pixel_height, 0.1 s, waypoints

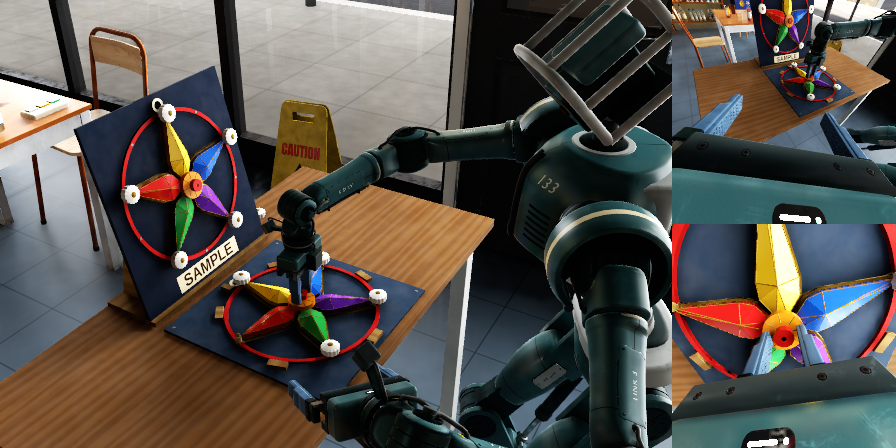R -86 921 1209, 0 100 0, 44 0 90, 35. L -8 685 703, -42 36 84, 91 13 40, 110. Base. Camera 975, -1 53 85, 100 1 0

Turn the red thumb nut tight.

R301291054500424500500 B500500500
